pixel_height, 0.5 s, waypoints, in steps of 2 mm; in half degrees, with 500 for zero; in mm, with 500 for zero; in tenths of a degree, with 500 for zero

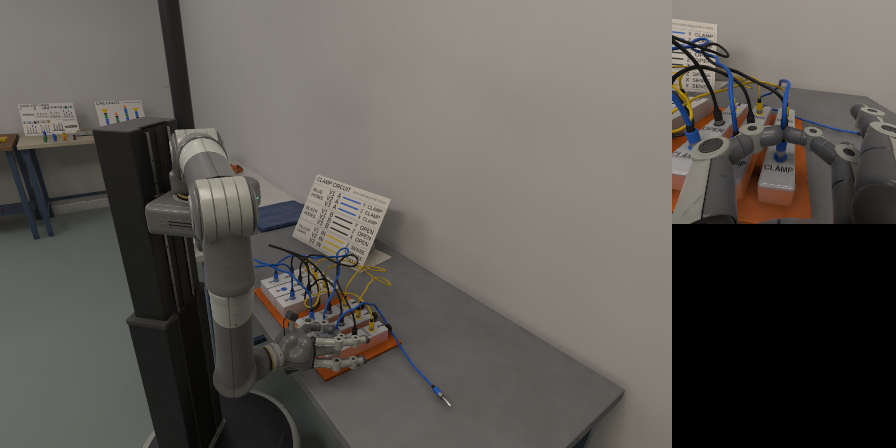R 18 659 789, 79 10 61, 61 -5 -79, 0, tips 0 -13 159, 30 95 176, 0 8 161, -30 95 176. Base. Camera 1619, 1 41 91, 100 -3 0

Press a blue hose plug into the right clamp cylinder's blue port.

R335336472492501504500t500517488m500474481r500500500 B500500500
